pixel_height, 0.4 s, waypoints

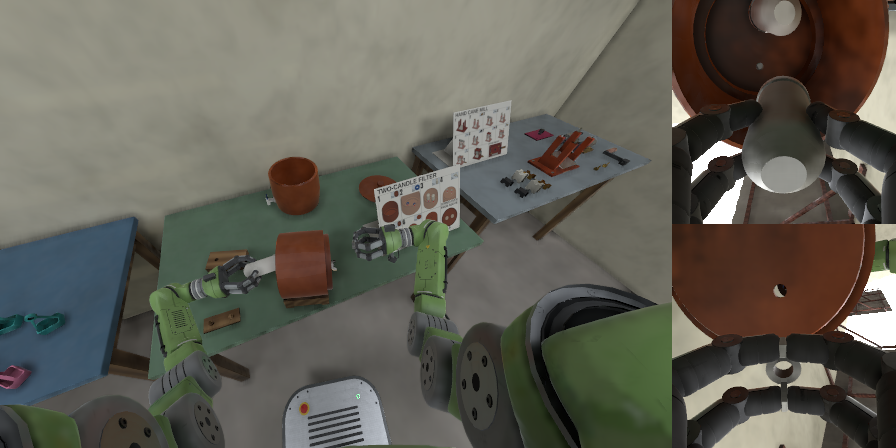R 55 592 408, -99 14 -7, 2 -35 -94, 0, tips 19 -7 130, 18 7 130, -18 7 130, -18 -8 130. L -258 641 346, 93 -4 37, -37 0 93, 26, tips 18 21 145, 18 -21 145, -18 -22 145, -18 22 145. Base. Head -10 50. Camera 796, 0 77 64, 100 0 0

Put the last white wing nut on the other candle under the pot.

R343246197501494505500t500517487i500473478m500472473r500529472 L271263158499516501485t499471487i504542475m504544472r504457474 B500500500 E501500
